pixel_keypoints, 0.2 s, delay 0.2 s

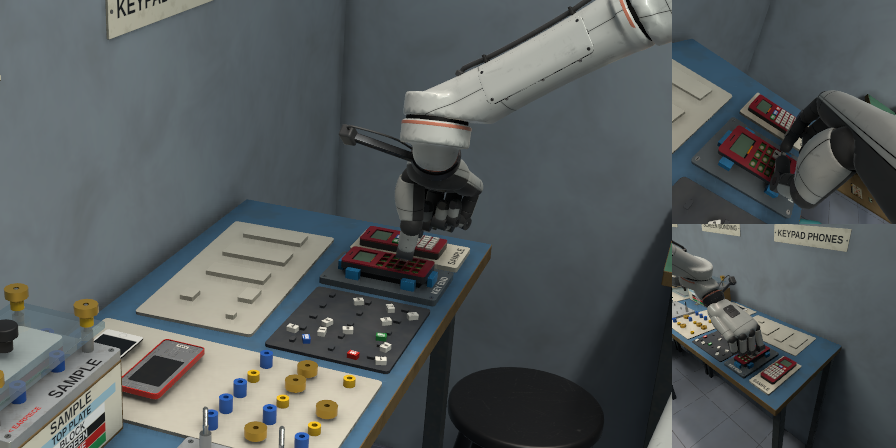R 107 40 1629, -15 88 44, 29 -39 87, 0, tips 24 51 155, 26 80 157, 9 63 91, -14 60 81, -31 59 74. Base. Camera 705, 5 -92 -38

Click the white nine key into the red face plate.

R591438504575552505580544504t500504498i500497498m500500500r500500500l501500501 B500500500
